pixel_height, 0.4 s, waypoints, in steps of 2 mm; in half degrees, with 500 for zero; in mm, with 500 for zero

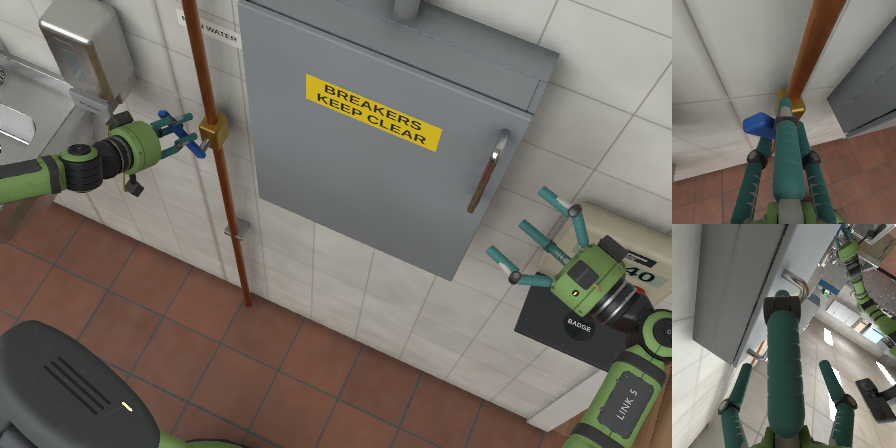R 276 928 433, -71 0 71, -35 87 -36, 102. L -231 1242 757, 62 46 64, 76 -54 -35, 30. Camera 2350, 4 91 41, 100 -4 0

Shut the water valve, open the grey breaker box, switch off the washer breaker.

R516218711500500500460 L177127546483500463491
